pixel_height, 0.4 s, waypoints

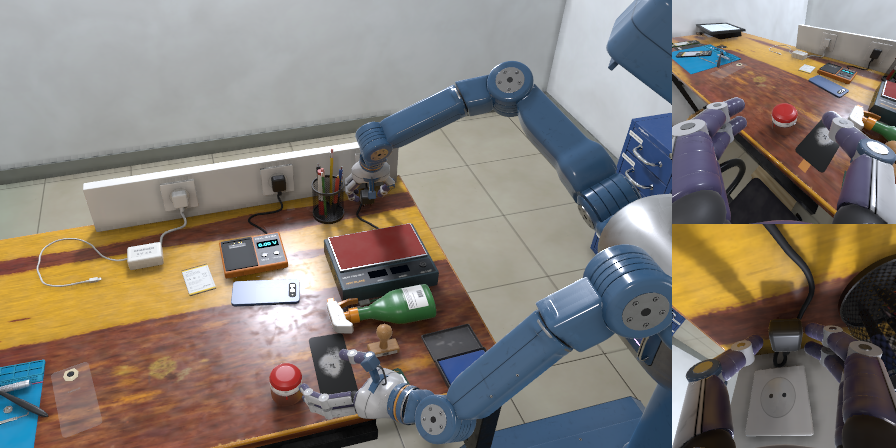R 73 1016 1337, -2 92 39, -100 1 -6, 46, tips 0 -32 145, 12 31 147, -12 31 147. L -23 910 685, -75 31 58, 61 0 79, 86, tips 0 52 146, 12 -51 147, -12 -51 147. Camera 1061, -1 64 77, 100 1 0

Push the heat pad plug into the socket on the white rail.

R367193043500500500492t500505500i500494500m500494500 L327374150500500500501t500500500i500500500m500500500
